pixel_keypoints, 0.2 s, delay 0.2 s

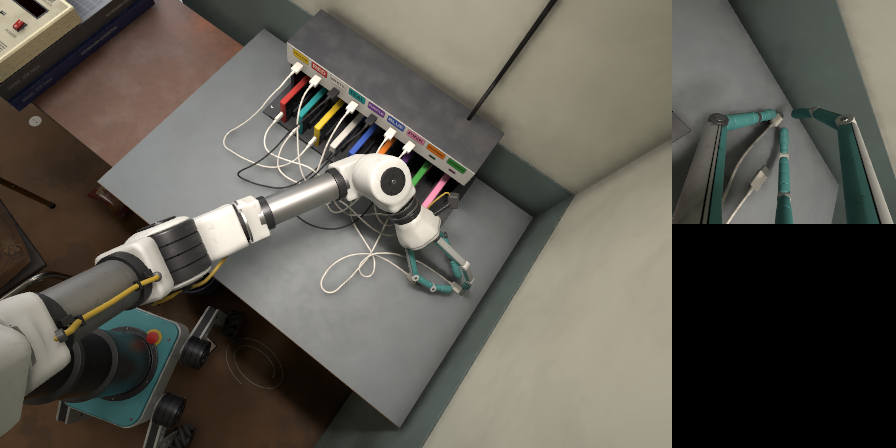R 244 118 836, 57 67 47, -27 69 -67, 27, tips 0 -20 200, 17 10 199, -17 10 200. Base. Camera 841, 8 -31 -95

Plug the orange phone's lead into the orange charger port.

R594537514621580513620604519t500504500i497498500m504497500 B500500500
